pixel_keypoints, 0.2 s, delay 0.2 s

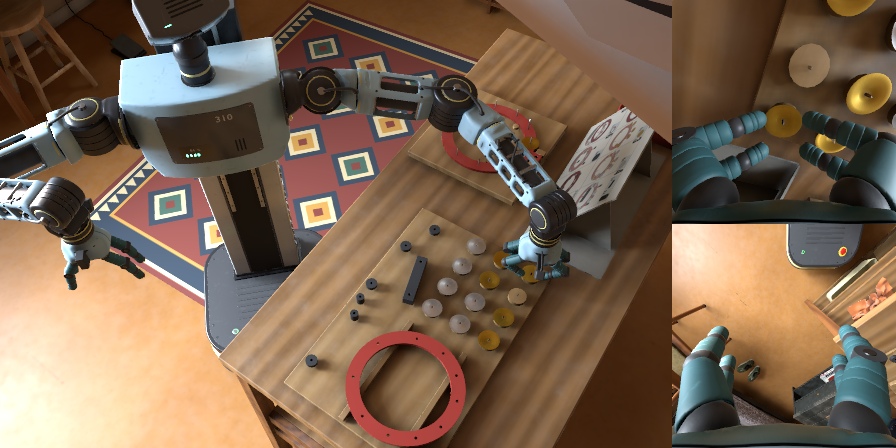R -453 93 1247, 7 58 81, 99 -16 3, 112, tips 19 -66 131, 19 66 131, -19 66 131, -19 -66 131. L 428 104 1386, 7 58 81, -97 -16 20, 30, tips 19 23 109, 19 -23 109, -19 -23 109, -19 23 109. Base. Camera 1248, -7 -58 -81

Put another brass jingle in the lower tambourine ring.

R247517500t500500500r500500500 L703529509680571509706577508t500500500i500501500m500500500r500499500 B500500500
